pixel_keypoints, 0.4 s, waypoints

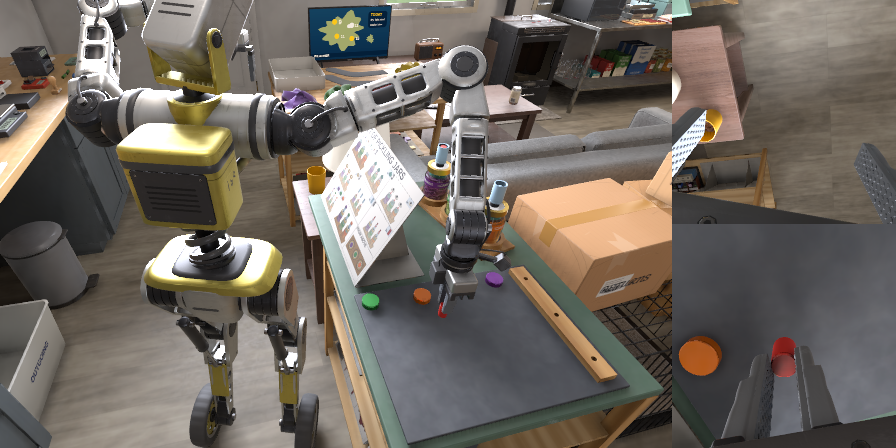R 234 169 836, -1 78 62, 10 62 -78, 17. L -305 -437 1154, -1 78 62, -99 -7 8, 110. Base. Camera 1530, 1 -78 -62

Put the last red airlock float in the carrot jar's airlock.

R648453560634514546637523563 L390212500 B500500500
